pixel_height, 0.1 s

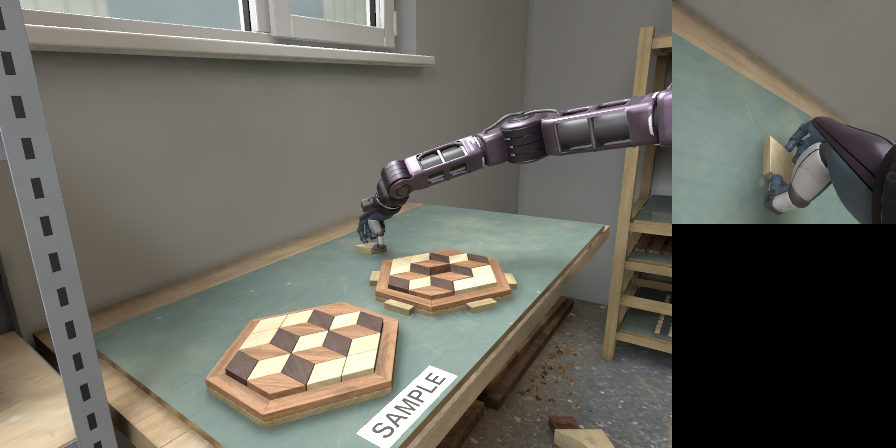R 65 336 1008, -1 100 1, -46 -1 89, 21, tips 14 16 91, 14 62 92, 5 36 62, -8 34 55, -18 33 50. Base. Camera 359, -1 26 97, 100 5 0

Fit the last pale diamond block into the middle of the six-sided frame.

R370247023500500500498t500500500i500496498m500500500r500500499l500500500 B500500500
